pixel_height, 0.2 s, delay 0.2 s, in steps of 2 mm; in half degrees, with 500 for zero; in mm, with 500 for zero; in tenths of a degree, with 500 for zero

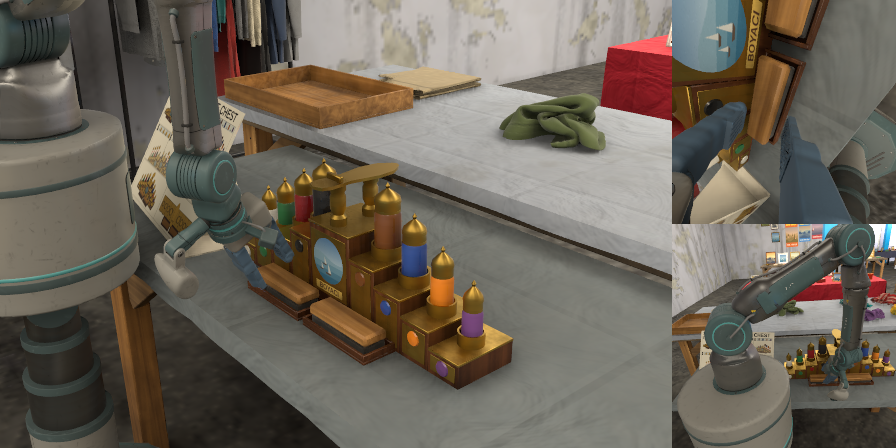R -143 559 1139, 23 87 44, -71 46 -53, 47. Base. Camera 1340, -1 38 92, 100 3 0

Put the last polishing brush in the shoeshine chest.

R236268409500500500522
